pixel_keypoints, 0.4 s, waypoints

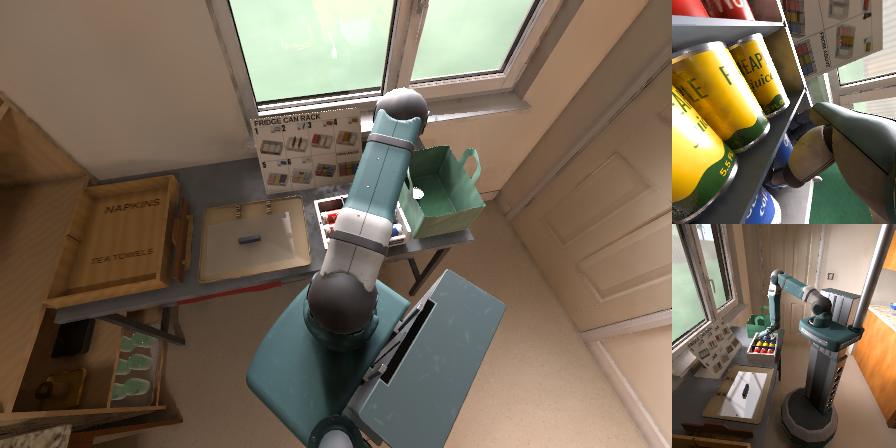R 186 -36 1065, 44 42 79, -20 -82 54, 56, tips 16 10 125, 22 81 125, 4 81 125. Base. Head -52 58. Camera 1742, 0 -53 -85

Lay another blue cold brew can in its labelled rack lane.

R537461496551498493544470499t499498500i499504500m500504500 B500500500
